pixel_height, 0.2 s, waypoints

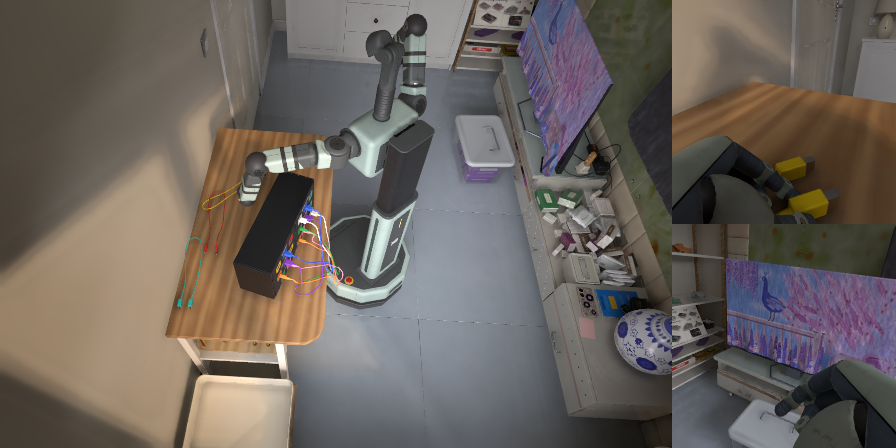R 468 1376 1889, 3 72 69, 99 -10 7, 21, tips 13 16 104, 13 63 105, 5 37 62, -8 34 55. L -268 1645 1330, 54 65 53, 70 0 -71, 3, tips 13 -27 105, 14 -49 106, 5 -37 59, -9 -34 53. Base. Camera 1658, 5 83 55, 100 -5 0

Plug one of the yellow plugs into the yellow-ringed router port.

R415058283500500499500t500500500i500500500m500500500r500500500 L258174028500501500497t501491498i501510497m500500498r500500499 B500499500
